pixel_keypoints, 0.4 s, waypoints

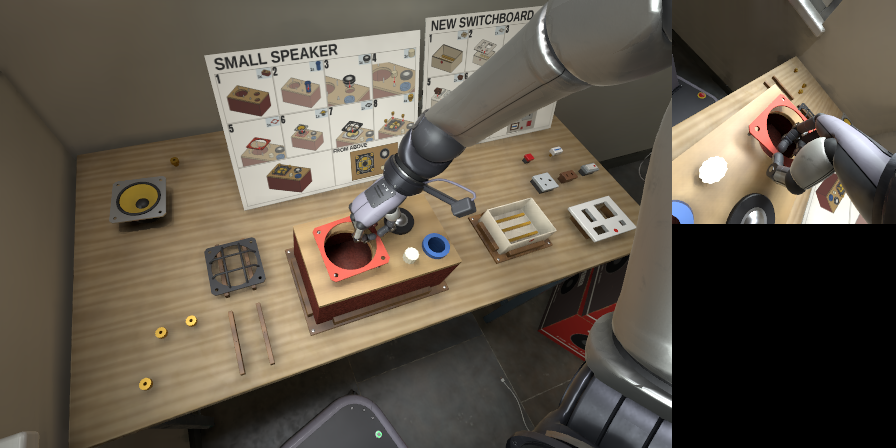R 63 20 563, 10 53 85, -94 33 -10, 0, tips 15 28 91, 17 43 92, 5 38 54, -9 36 48. Base. Camera 630, 9 -52 -85

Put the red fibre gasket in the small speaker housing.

R544446506543514501529520497t501505498i500496498m500500500r500500500 B500500500
